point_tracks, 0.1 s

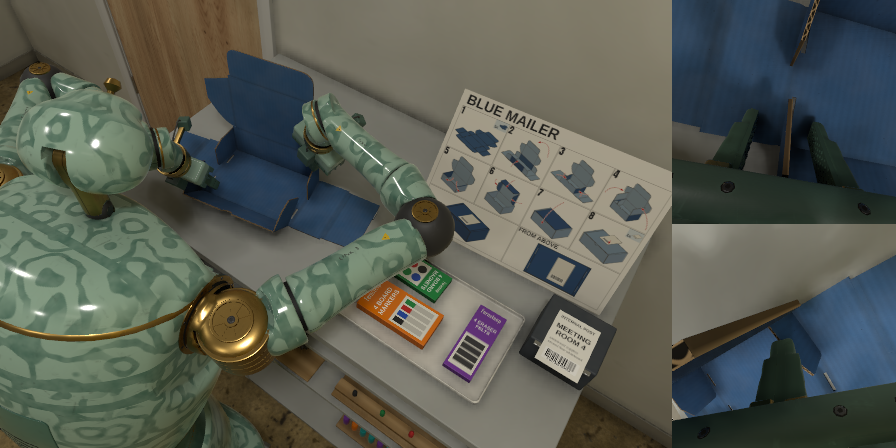R -47 -130 1148, -13 29 95, 66 74 -14, 0. L -303 -101 1201, 20 20 96, 90 36 -26, 50. Base. Camera 1701, 2 -61 -80
0: (319.2, 139.2, 1.034)
1: (310.6, 160.2, 1.149)
2: (316.6, 166.9, 1.146)
10: (176.9, 162.5, 1.086)
11: (215.4, 183.9, 1.192)
12: (189.9, 173.7, 1.210)
base: (0.000, 0.000, 0.000)

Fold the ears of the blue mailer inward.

0: (319.3, 140.4, 1.038)
1: (310.8, 161.4, 1.153)
2: (316.7, 168.0, 1.150)
10: (182.4, 156.0, 1.094)
11: (218.7, 176.5, 1.201)
12: (197.0, 168.0, 1.217)
